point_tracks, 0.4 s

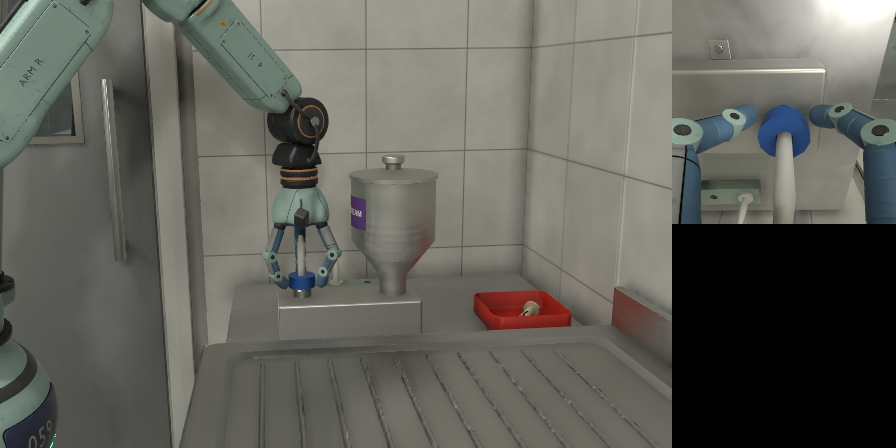R -55 85 1127, 2 98 21, -90 -7 43, 51, tips 0 -34 147, 29 16 147, -29 17 147. Base. Camera 412, -1 -98 -21
0: (299.0, 202.8, 1.102)
1: (320.5, 277.7, 1.111)
2: (281.9, 273.1, 1.142)
3: (0.000, -0.034, 0.147)
4: (0.029, 0.016, 0.147)
5: (-0.029, 0.017, 0.147)
base: (0.000, 0.000, 0.000)

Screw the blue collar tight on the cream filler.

0: (298.5, 202.9, 1.101)
1: (317.9, 274.6, 1.130)
2: (283.2, 276.3, 1.123)
3: (0.000, -0.028, 0.147)
4: (0.022, 0.013, 0.147)
5: (-0.022, 0.013, 0.147)
